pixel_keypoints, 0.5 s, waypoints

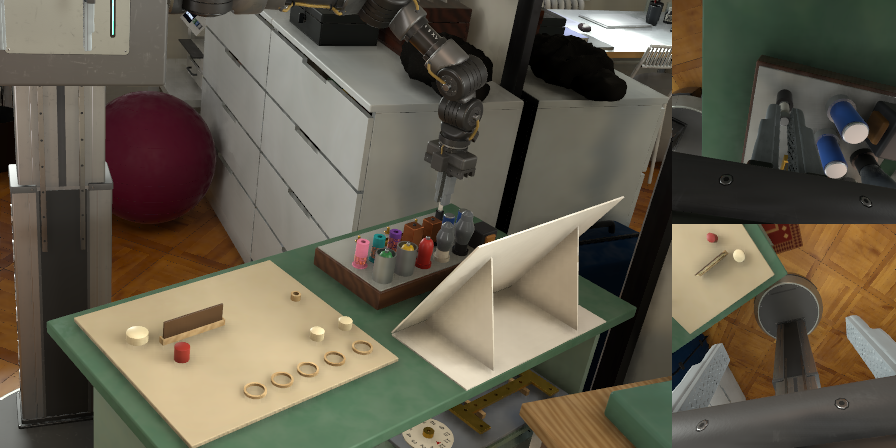R -433 -273 1321, -12 88 46, -93 6 -36, 110. L 238 -58 1977, -13 88 46, 64 43 -64, 9. Base. Camera 925, 12 -88 -46

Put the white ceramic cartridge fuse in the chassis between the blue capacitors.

R208121500 L613398504609477502597466506 B500500500
